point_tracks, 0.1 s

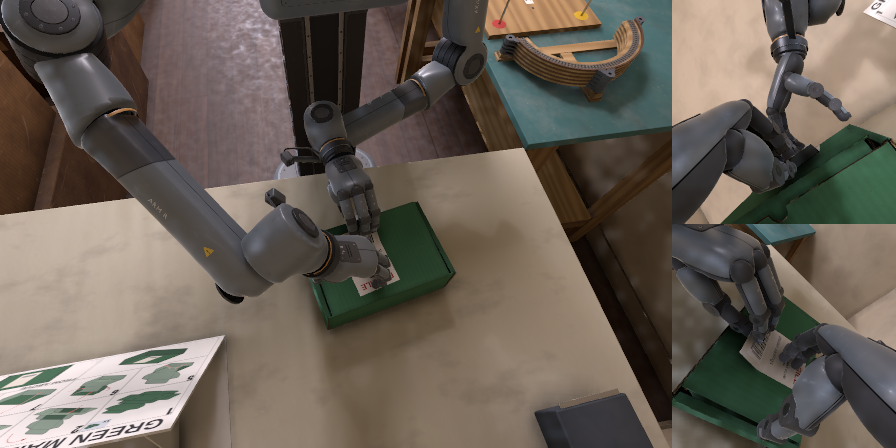R 15 81 650, -11 48 87, 96 -18 22, 76, tips 16 0 124, 28 91 125, 6 93 124, -17 93 121. L 36 14 684, 27 93 25, -23 -18 95, 0, tips 17 -39 123, 24 -52 123, 6 -52 124, -13 -50 121. Base. Camera 1520, 1 -46 -89
0: (354.2, 238.8, 0.546)
1: (316.3, 276.5, 0.639)
2: (370.1, 264.8, 0.660)
3: (0.016, 0.000, 0.124)
4: (0.028, 0.091, 0.125)
5: (0.006, 0.093, 0.124)
6: (-0.017, 0.093, 0.121)
10: (337.7, 165.5, 0.654)
11: (353.8, 229.5, 0.693)
12: (357.0, 231.8, 0.674)
13: (0.017, -0.039, 0.123)
14: (0.024, -0.052, 0.123)
15: (0.006, -0.052, 0.124)
16: (-0.013, -0.050, 0.121)
base: (0.000, 0.000, 0.000)

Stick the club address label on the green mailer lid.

0: (354.7, 241.4, 0.556)
1: (314.8, 278.5, 0.647)
2: (368.6, 267.4, 0.671)
3: (0.017, 0.000, 0.124)
4: (0.028, 0.095, 0.124)
5: (0.006, 0.094, 0.124)
6: (-0.017, 0.094, 0.121)
10: (337.8, 165.7, 0.654)
11: (353.8, 229.7, 0.693)
12: (357.0, 232.0, 0.674)
13: (0.017, -0.043, 0.122)
14: (0.024, -0.049, 0.122)
15: (0.006, -0.049, 0.123)
16: (-0.013, -0.048, 0.120)
base: (0.000, 0.000, 0.001)
